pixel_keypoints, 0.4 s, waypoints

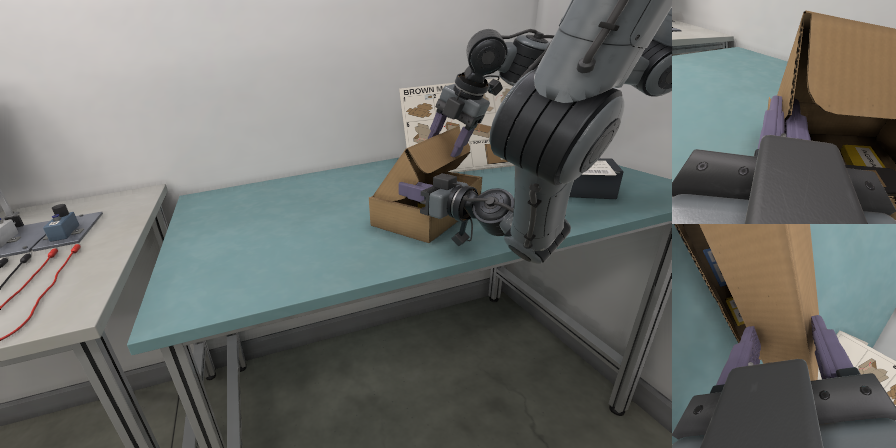R 255 -189 861, -19 71 67, -66 -60 45, 58. L 156 -79 811, -65 -28 70, 75 -32 57, 6. Base. Camera 408, -10 -90 -43

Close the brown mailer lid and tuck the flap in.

R630305498622389497597368495 L616465500573444498567448503 B500500500
